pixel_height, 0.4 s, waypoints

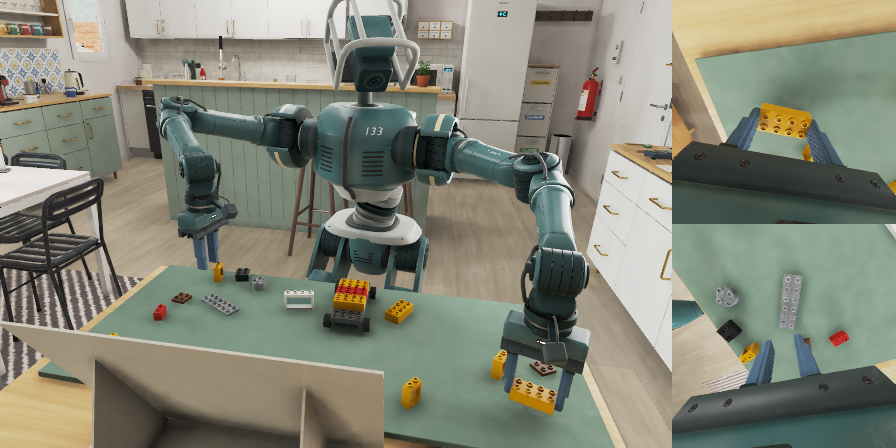R -276 439 893, 0 100 0, -37 0 -93, 29. L 312 493 555, 1 100 0, -85 1 53, 62. Base. Camera 546, 0 36 93, 100 -1 0

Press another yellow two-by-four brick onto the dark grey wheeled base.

R207259108 L442332092500482500489 B500500500
